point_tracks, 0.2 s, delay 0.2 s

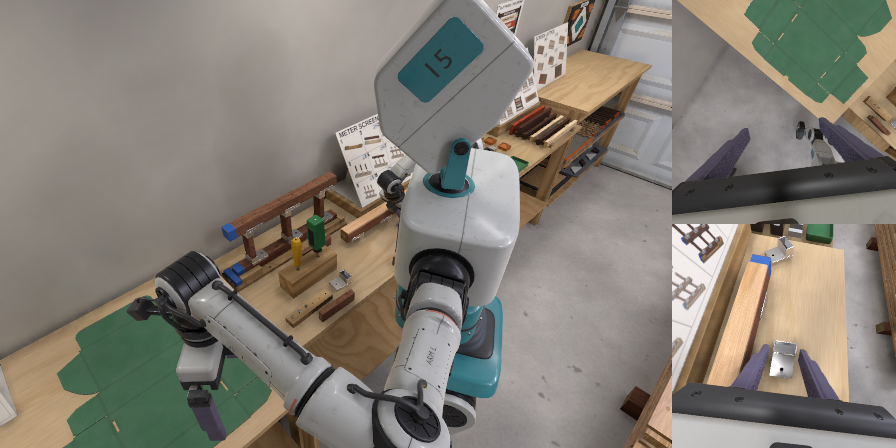R 268 -24 1554, 37 44 82, 69 46 -56, 55. L -180 270 671, 0 77 64, -2 -64 77, 128. Base. Camera 1020, -1 -77 -64
0: (398.3, 201.3, 1.456)
1: (398.3, 212.1, 1.575)
2: (413.9, 221.1, 1.533)
10: (210.3, 346.3, 0.594)
11: (232.8, 348.8, 0.727)
12: (215.5, 435.7, 0.614)
base: (0.000, 0.000, 0.000)

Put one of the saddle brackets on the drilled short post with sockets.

0: (399.4, 203.2, 1.468)
1: (399.2, 213.9, 1.587)
2: (414.6, 222.8, 1.546)
10: (210.3, 346.4, 0.593)
11: (232.8, 348.9, 0.727)
12: (215.5, 435.8, 0.614)
